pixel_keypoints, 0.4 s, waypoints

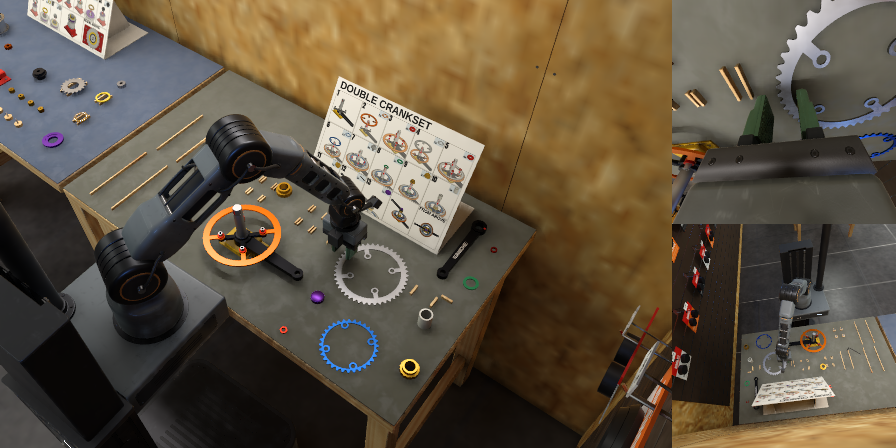R 21 59 1544, 1 63 77, 80 46 -38, 31. Base. Camera 1273, 0 -63 -78

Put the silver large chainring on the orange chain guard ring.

R508500514499538514516552514 B500500500
